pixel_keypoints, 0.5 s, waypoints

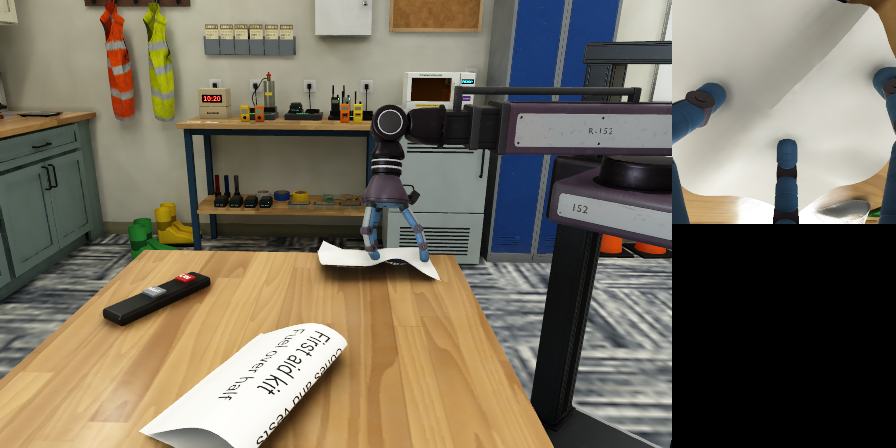R 89 55 957, -5 100 -2, 24 -1 -97, 90, tips 0 -58 147, 70 40 147, -16 13 147. Camera 1260, 1 -95 -31

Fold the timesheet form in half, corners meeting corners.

R548450499536540502556544496t500499500i500500500m494493498
